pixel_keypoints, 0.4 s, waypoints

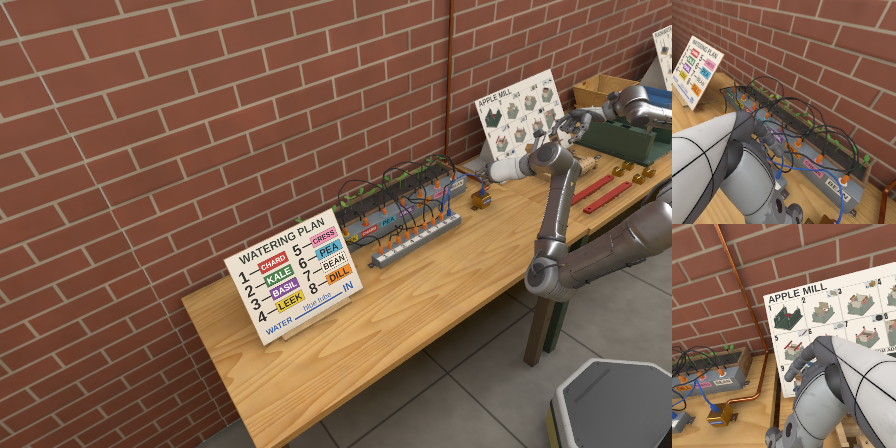R 816 -317 1538, -61 76 24, -32 -50 80, 41, tips 12 11 130, 16 90 131, 7 47 80, -11 43 71. L 510 -167 1397, 7 7 99, 99 -16 -6, 42, tips 12 -11 130, 17 -91 132, 7 -47 80, -11 -44 71. Base. Camera 1003, -12 -79 -60

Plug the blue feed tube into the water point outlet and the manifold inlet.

done
